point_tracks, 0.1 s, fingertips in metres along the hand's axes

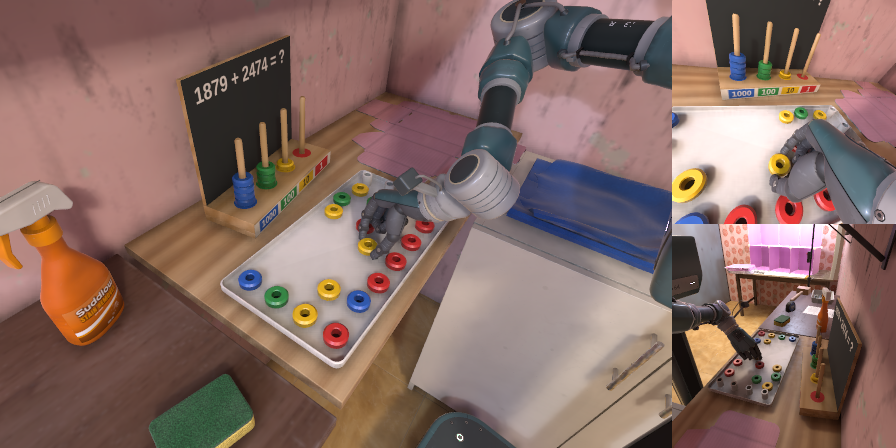R 59 32 638, -40 77 49, -37 -63 68, 19, tips 15 23 124, 15 70 125, 6 43 74, -10 40 66, -22 39 59. Camera 457, 6 -76 -65
0: (403.2, 184.7, 0.579)
1: (373.9, 249.3, 0.625)
2: (364.1, 234.4, 0.651)
3 thumb: (0.015, 0.023, 0.124)
4 index: (0.015, 0.070, 0.125)
5 middle: (0.006, 0.043, 0.074)
6 ring: (-0.010, 0.040, 0.066)
7 little: (-0.022, 0.039, 0.059)

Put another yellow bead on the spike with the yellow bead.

0: (403.2, 184.7, 0.579)
1: (371.8, 246.2, 0.630)
2: (366.0, 237.3, 0.646)
3 thumb: (0.015, 0.029, 0.123)
4 index: (0.015, 0.064, 0.124)
5 middle: (0.006, 0.044, 0.073)
6 ring: (-0.010, 0.040, 0.065)
7 little: (-0.021, 0.039, 0.059)
